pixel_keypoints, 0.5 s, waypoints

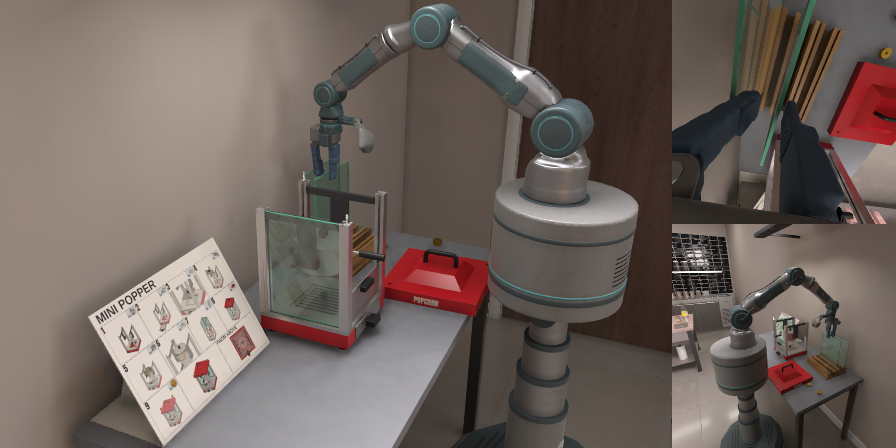R -15 -148 2102, 1 92 39, 88 18 -45, 30. Base. Camera 959, 0 -92 -39

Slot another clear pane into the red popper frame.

R494368500491424497497426503 B500500500
